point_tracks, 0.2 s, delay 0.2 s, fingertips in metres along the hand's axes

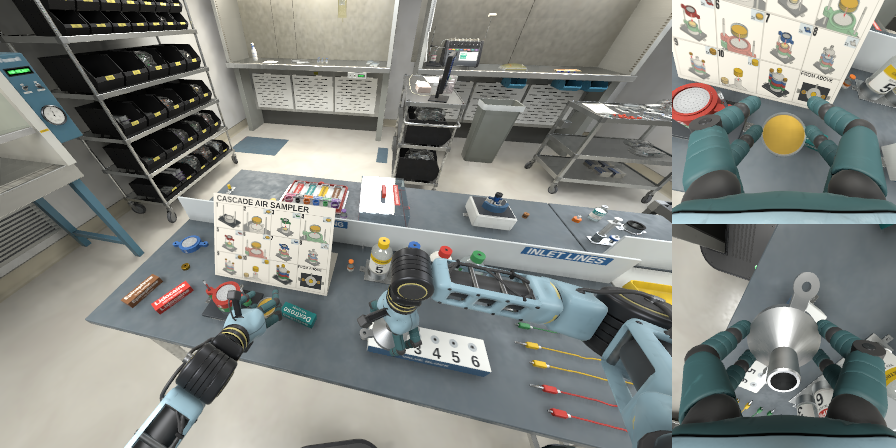R 127 247 525, 0 74 67, -40 -62 68, 65, tips 19 -41 131, 19 41 131, -19 40 131, -19 -40 131. L -187 200 587, 11 -20 97, 99 -9 -13, 47, tips 19 32 131, 19 -32 131, -19 -33 131, -19 33 131. Base. Camera 699, 0 -74 -67
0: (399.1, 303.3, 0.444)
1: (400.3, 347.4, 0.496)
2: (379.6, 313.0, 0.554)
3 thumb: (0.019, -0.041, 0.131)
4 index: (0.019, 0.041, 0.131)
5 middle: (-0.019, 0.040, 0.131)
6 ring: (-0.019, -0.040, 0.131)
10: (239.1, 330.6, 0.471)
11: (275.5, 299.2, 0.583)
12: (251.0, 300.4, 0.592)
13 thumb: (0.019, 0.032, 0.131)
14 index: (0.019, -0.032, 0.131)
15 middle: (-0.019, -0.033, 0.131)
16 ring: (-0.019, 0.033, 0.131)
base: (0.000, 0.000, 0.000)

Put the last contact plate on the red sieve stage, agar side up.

0: (399.2, 303.3, 0.444)
1: (398.4, 344.0, 0.501)
2: (381.4, 315.7, 0.549)
3 thumb: (0.018, -0.024, 0.129)
4 index: (0.020, 0.014, 0.126)
5 middle: (-0.018, 0.013, 0.126)
6 ring: (-0.018, -0.013, 0.126)
10: (239.1, 330.6, 0.470)
11: (275.6, 299.1, 0.583)
12: (251.1, 300.4, 0.592)
15 middle: (-0.019, -0.024, 0.130)
16 ring: (-0.019, 0.024, 0.129)
base: (0.000, 0.101, 0.000)
